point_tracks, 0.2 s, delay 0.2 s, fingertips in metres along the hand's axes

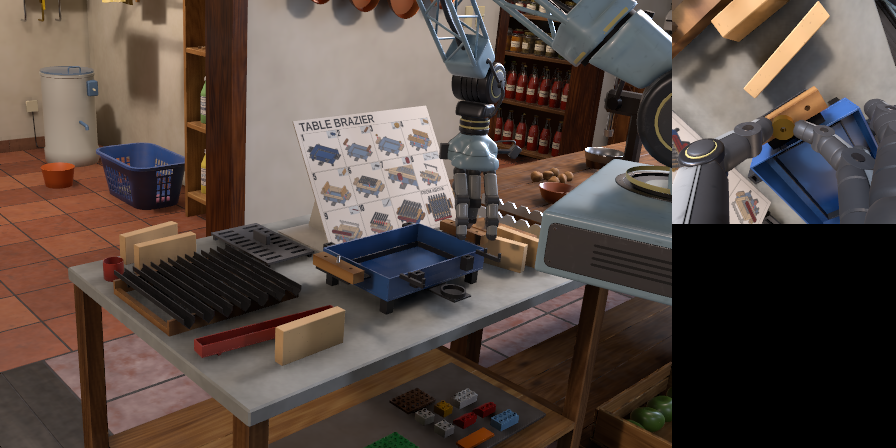R 269 -18 1572, -4 95 32, 8 32 -94, 20, tips 0 -24 175, 30 95 176, 0 20 177, -30 95 176. Base. Camera 599, 5 -94 -33
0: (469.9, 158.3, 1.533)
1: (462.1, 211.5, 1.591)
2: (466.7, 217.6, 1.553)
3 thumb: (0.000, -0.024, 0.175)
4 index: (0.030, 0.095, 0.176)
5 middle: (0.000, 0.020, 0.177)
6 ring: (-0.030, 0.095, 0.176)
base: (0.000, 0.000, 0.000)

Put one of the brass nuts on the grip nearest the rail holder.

0: (469.6, 157.7, 1.533)
1: (461.6, 210.8, 1.592)
2: (466.7, 217.1, 1.552)
3 thumb: (0.000, -0.025, 0.175)
5 middle: (0.000, 0.021, 0.177)
